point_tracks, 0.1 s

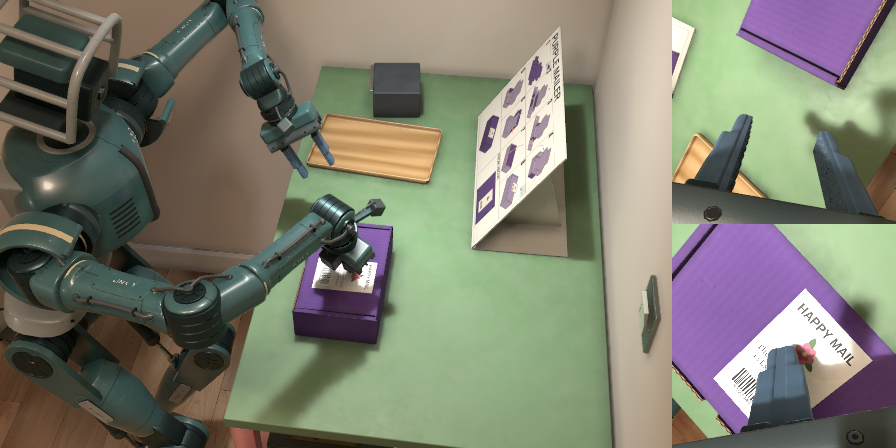R 26 77 1720, 15 43 89, 76 52 -38, 0. L -39 -117 1806, 50 73 46, -87 40 29, 50. Base. Camera 1391, -3 -69 -72
0: (339.1, 237.6, 1.613)
1: (344.5, 261.0, 1.724)
2: (352.7, 266.7, 1.716)
10: (283.4, 115.9, 1.751)
11: (300.0, 171.3, 1.817)
12: (330.5, 156.4, 1.796)
base: (0.000, 0.000, 0.000)

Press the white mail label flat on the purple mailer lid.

0: (332.3, 241.9, 1.614)
1: (338.1, 265.0, 1.725)
2: (346.2, 270.8, 1.718)
10: (283.3, 116.1, 1.751)
11: (299.9, 171.4, 1.817)
12: (330.4, 156.5, 1.796)
